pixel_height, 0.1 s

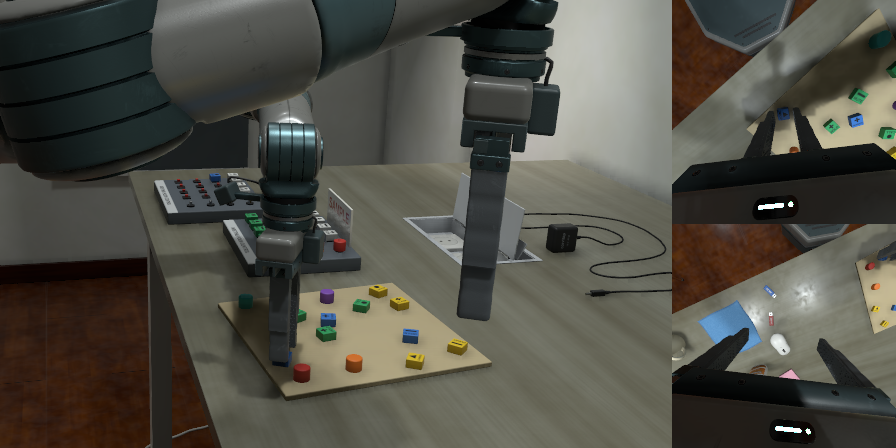R 133 252 670, 0 100 0, 21 0 98, 128. L -43 500 1023, 0 100 0, 19 0 98, 34. Base. Camera 534, 2 31 95, 100 -5 0

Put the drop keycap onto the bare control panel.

R479271283 L282351023 B500500500
